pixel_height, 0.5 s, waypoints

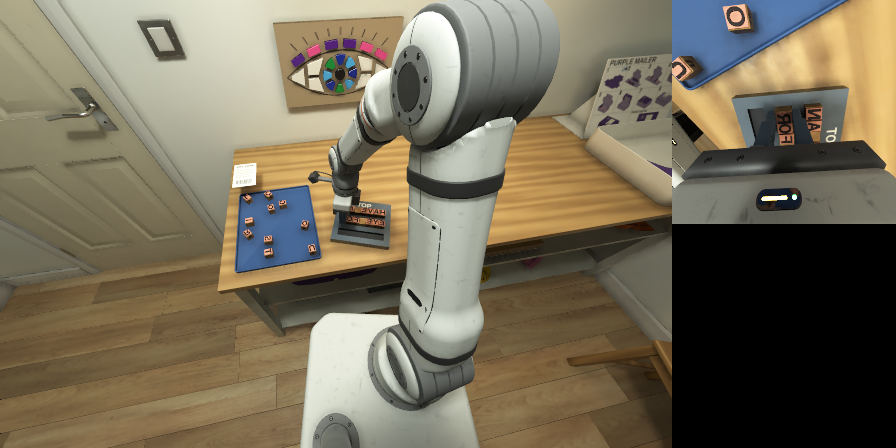R 24 578 457, 0 100 1, 17 -1 99, 23. Camera 620, 0 80 59, 100 0 0

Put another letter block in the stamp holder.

R342216036500500500515
